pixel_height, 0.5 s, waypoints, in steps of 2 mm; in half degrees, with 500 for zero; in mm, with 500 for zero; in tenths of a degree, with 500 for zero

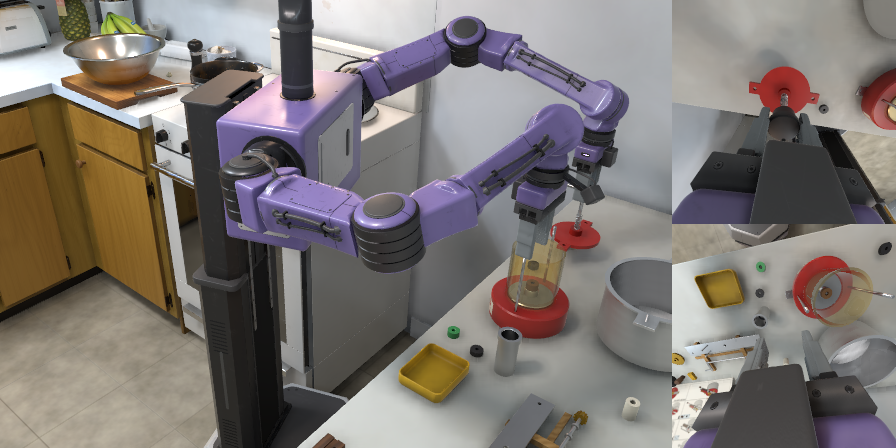R 341 605 953, -1 100 0, 64 0 77, 50. L 554 679 1283, 0 100 0, -65 0 -76, 40. Base. Camera 1662, 0 51 86, 100 0 0

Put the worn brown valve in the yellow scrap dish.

R542222520500500499500 L583190492500500500490 B500500500
